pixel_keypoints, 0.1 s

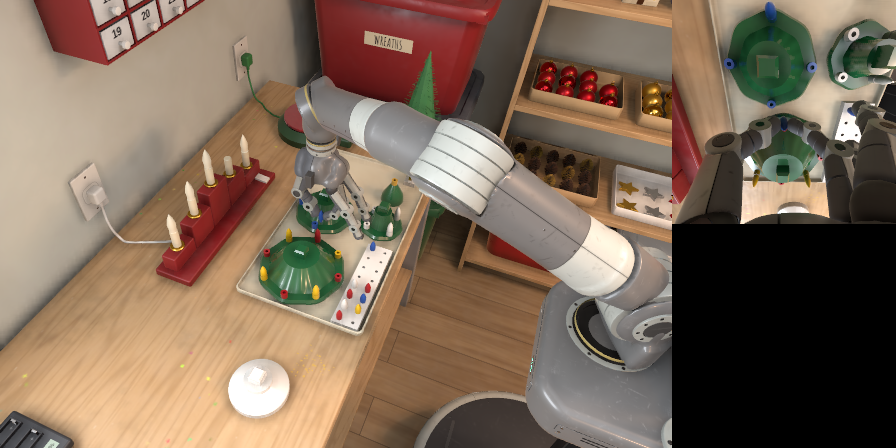R -33 -29 1153, -2 70 71, 92 29 -26, 7, tips 0 -16 175, 30 97 175, 0 14 178, -30 101 174. Camera 896, 3 -70 -72

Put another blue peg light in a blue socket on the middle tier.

R478415516474474515482478516t500507497i500497501m500488495r500496501
